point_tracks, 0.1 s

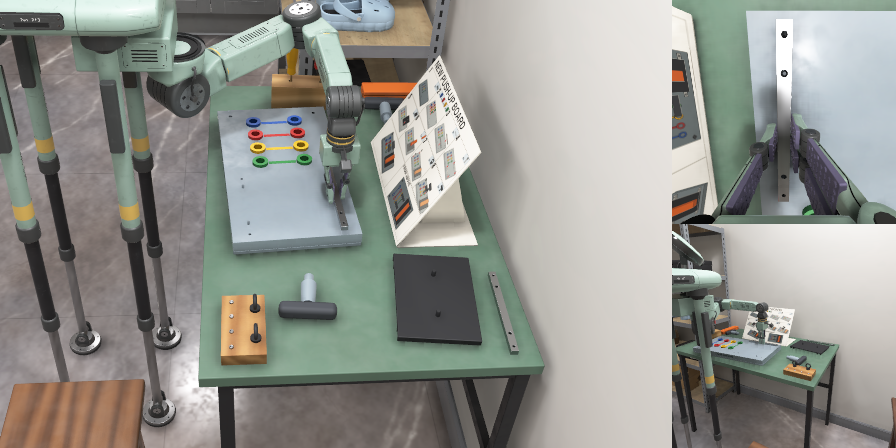R 1 -76 1858, -6 76 65, -98 6 -17, 15. Base. Camera 1197, 6 -76 -64
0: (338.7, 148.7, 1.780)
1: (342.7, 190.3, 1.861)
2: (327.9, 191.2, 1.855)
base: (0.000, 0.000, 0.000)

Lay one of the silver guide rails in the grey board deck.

0: (338.6, 150.0, 1.783)
1: (341.0, 191.6, 1.863)
2: (329.5, 192.3, 1.858)
